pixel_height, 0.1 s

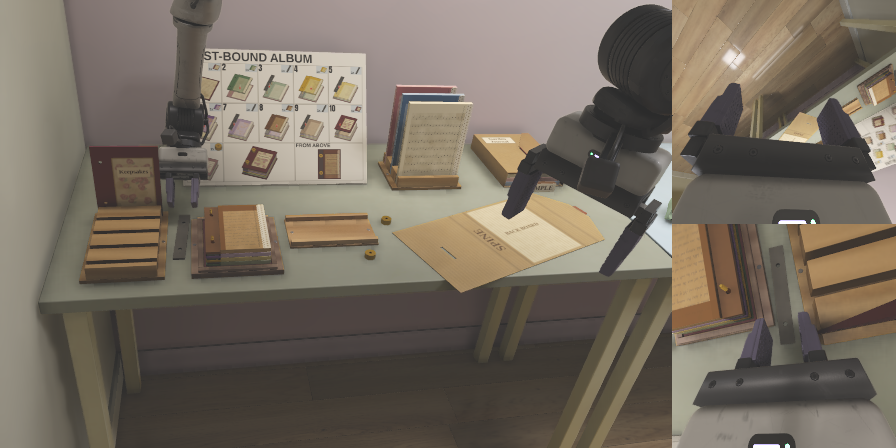R -249 646 1039, 10 67 -74, -99 0 -13, 35. L 251 304 488, -17 99 -2, -76 -12 64, 94. Base. Camera 693, 5 54 84, 100 -9 0

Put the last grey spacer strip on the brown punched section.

R182206032500500500500 L564229389
